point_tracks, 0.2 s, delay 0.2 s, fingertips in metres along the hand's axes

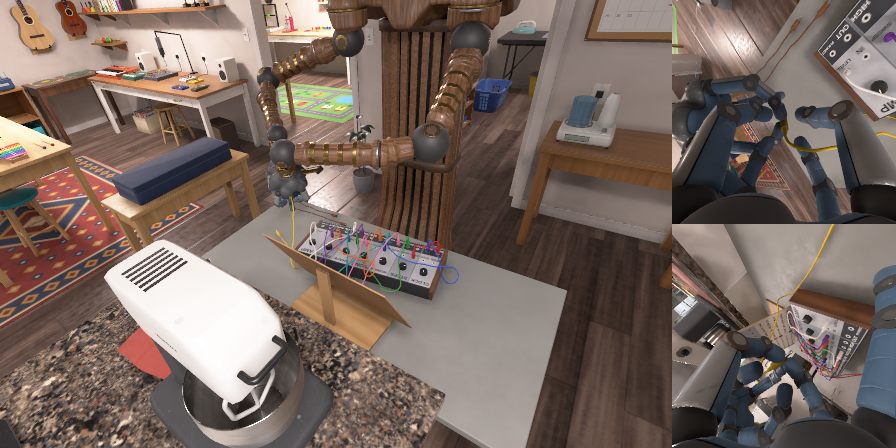R -171 -99 1308, 23 92 -32, 97 -20 12, 4, tips 0 -11 163, 139 0 162, 0 13 164, -132 0 168. L -169 -112 1279, -6 33 94, 85 51 -13, 51, tips 0 35 179, 36 0 179, 0 -35 179, -35 0 179. Base. Camera 879, -9 -80 -59
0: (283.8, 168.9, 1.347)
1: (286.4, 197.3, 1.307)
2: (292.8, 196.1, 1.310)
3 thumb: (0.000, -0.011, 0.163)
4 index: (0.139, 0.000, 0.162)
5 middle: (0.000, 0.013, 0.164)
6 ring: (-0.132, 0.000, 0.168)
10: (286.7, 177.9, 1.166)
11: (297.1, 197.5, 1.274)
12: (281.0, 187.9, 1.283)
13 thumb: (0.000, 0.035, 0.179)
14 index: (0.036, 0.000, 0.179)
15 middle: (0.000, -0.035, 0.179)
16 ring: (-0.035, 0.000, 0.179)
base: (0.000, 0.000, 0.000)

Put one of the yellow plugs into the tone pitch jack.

0: (283.8, 168.6, 1.343)
1: (287.0, 197.0, 1.304)
2: (292.2, 196.0, 1.307)
3 thumb: (0.000, -0.007, 0.161)
5 middle: (0.000, 0.006, 0.159)
6 ring: (-0.139, 0.000, 0.163)
10: (287.0, 177.9, 1.174)
11: (295.4, 196.3, 1.284)
12: (283.5, 189.2, 1.291)
13 thumb: (0.000, 0.026, 0.179)
14 index: (0.027, 0.000, 0.179)
15 middle: (0.000, -0.025, 0.179)
16 ring: (-0.025, 0.000, 0.179)
